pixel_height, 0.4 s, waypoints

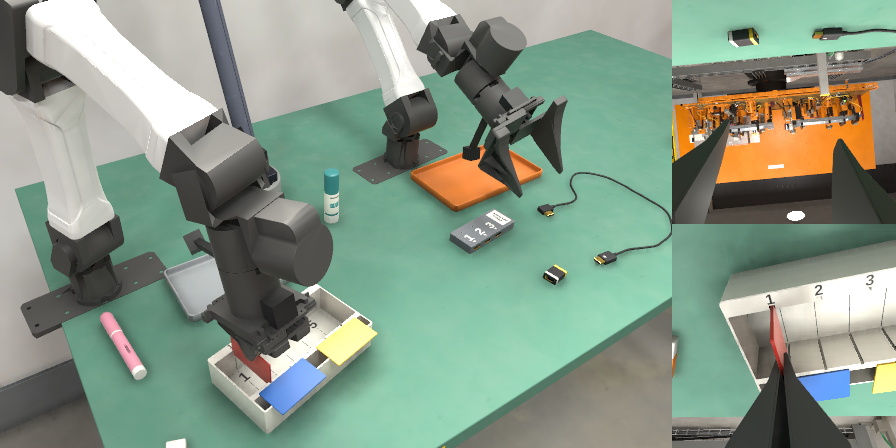R -96 531 435, 15 98 -16, 68 1 73, 1. L 313 485 735, 52 44 -73, 85 -27 45, 75. Camera 598, 1 62 79, 100 -1 0

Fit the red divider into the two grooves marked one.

R249353061499500499499 L536177113
